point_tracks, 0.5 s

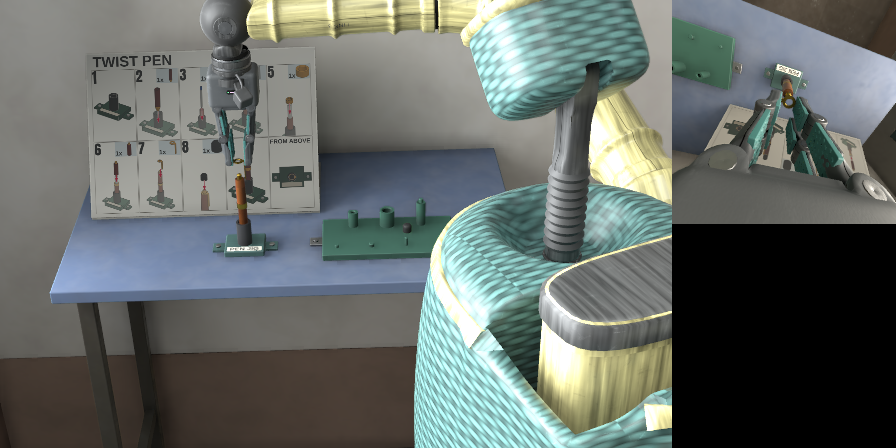R -163 -125 1880, 3 86 51, -100 3 0, 18. Camera 1049, -3 -85 -52
0: (232.3, 82.6, 1.818)
1: (249.3, 148.1, 1.880)
2: (226.6, 148.9, 1.880)

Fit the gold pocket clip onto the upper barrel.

0: (234.1, 98.9, 1.833)
1: (249.1, 163.4, 1.895)
2: (229.9, 164.0, 1.895)
